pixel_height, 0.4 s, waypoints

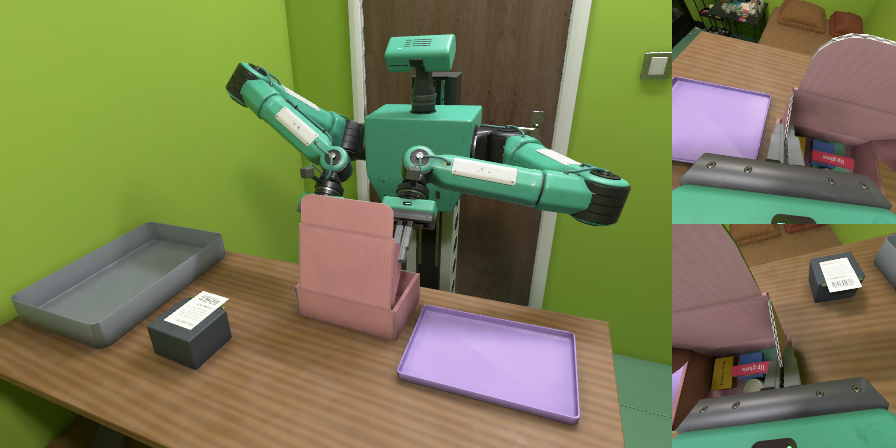R -87 476 883, -31 71 -63, -89 1 45, 2. L 98 454 781, -29 67 -69, -92 0 39, 3. Base. Camera 621, -3 43 90, 100 7 0

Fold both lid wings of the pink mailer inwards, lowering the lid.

R318254113466508512501 L400260138465492518501 B500500500
